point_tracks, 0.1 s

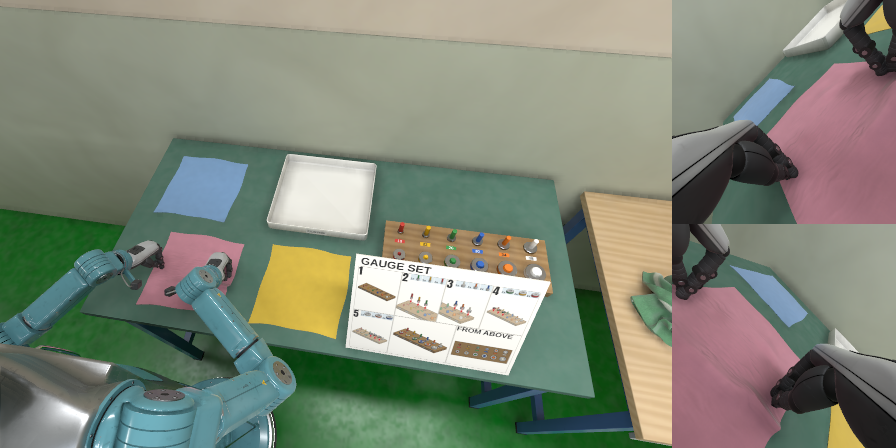R -330 155 1058, 2 52 86, 7 -86 51, 0, tips 14 43 125, 22 51 126, 4 53 125. L -533 125 1083, 2 52 85, -28 82 -49, 0, tips 12 -51 123, 21 -45 124, 3 -54 124. Base. Camera 1834, -2 -52 -86
0: (210.4, 257.7, 0.955)
1: (222.6, 278.4, 1.053)
2: (224.2, 272.2, 1.063)
3: (0.014, 0.043, 0.125)
4: (0.022, 0.051, 0.126)
5: (0.004, 0.053, 0.125)
10: (139.4, 245.8, 0.980)
11: (157.1, 267.1, 1.078)
12: (160.6, 261.3, 1.087)
13: (0.012, -0.051, 0.123)
14: (0.021, -0.045, 0.124)
15: (0.003, -0.054, 0.124)
base: (0.000, 0.000, 0.000)

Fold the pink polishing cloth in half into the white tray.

0: (211.1, 258.2, 0.959)
1: (223.2, 279.0, 1.056)
2: (224.8, 272.7, 1.066)
3: (0.019, 0.078, 0.105)
4: (0.019, 0.026, 0.113)
5: (0.005, 0.039, 0.118)
10: (139.6, 245.6, 0.983)
11: (157.1, 267.0, 1.080)
12: (160.6, 261.2, 1.090)
13: (0.020, -0.083, 0.104)
14: (0.018, -0.025, 0.112)
15: (0.004, -0.044, 0.119)
